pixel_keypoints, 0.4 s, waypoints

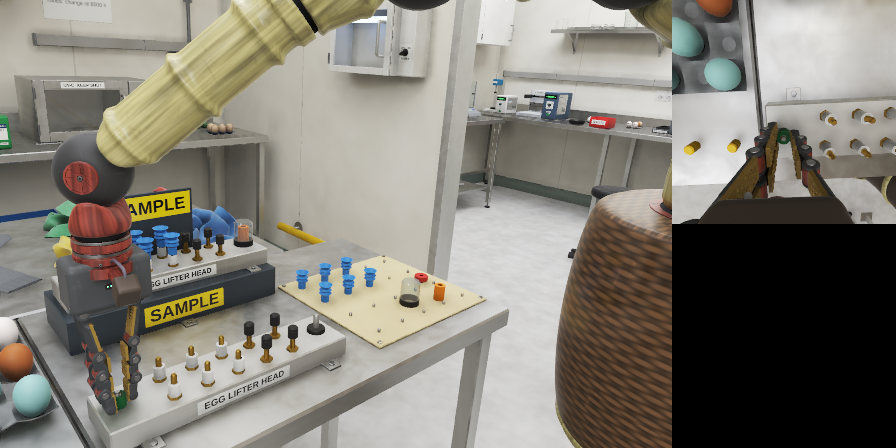R -274 205 650, -4 95 30, 76 -17 63, 17. Base. Camera 1319, 5 -95 -31

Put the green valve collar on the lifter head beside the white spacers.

R274616502262757495303734509 B500500500
